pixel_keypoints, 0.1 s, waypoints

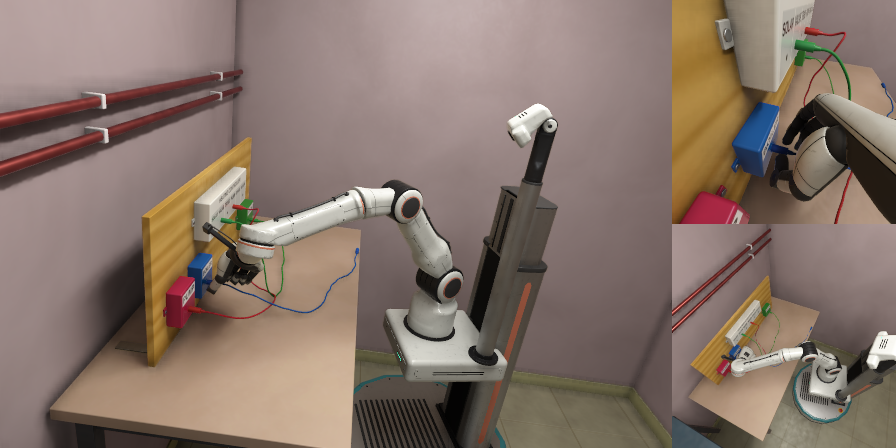R -337 170 1279, -59 73 34, 11 -35 93, 8, tips 25 45 154, 25 88 156, 9 62 105, -14 57 94, -30 56 84. Base. Camera 757, 12 -92 -37

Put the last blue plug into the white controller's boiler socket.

R401544500377594497381585503t500500500i499500500m500500500r500501499l500500500 B500500500
